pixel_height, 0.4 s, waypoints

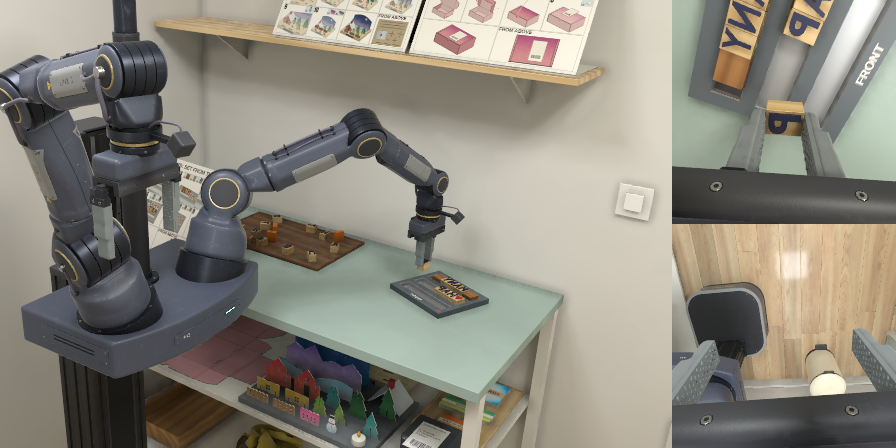R -248 391 943, 0 100 0, -51 0 -86, 110. L 275 808 1856, 0 100 0, -65 0 -76, 29. Base. Camera 892, 2 36 93, 100 -5 0

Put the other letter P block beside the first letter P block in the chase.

R139234501500500500500 L435270066500532499492 B501500500
